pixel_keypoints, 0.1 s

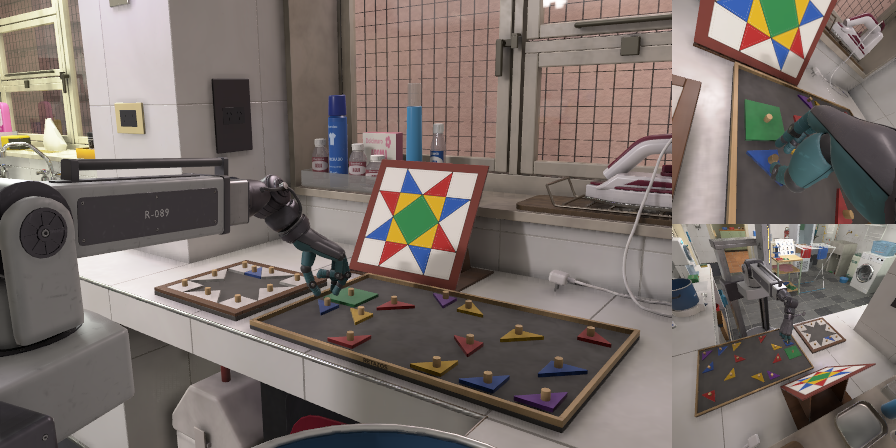R -21 132 1230, 3 98 22, 97 -8 23, 22, tips 14 29 122, 23 66 123, 6 66 123, -9 31 78, -18 32 70. Base. Camera 1307, -3 -98 -21

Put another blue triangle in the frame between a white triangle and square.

R487510500481597500498594499t500501500i500499499m500500500r500500499l500500500 B500500500
